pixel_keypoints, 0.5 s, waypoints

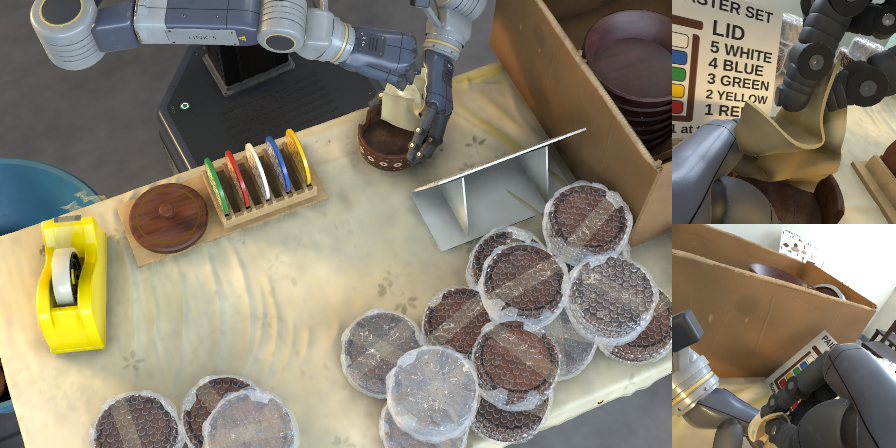R 110 -235 1587, 38 28 88, 91 3 -41, 0, tips 18 44 122, 27 52 126, 5 35 118, -10 43 55, -22 42 51. L 89 -159 1677, -73 60 33, -42 -77 49, 96, tips 18 4 125, 31 -126 113, 4 -116 122, -12 -114 118, -28 -99 105. Camera 1408, -2 -51 -86

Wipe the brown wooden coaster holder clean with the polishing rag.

R555202503571246505583250505t499508496i494487495m500505503r500500500l500500500 L609284502538317501568392504t497468501i500499499m500526504r500509503l500502501
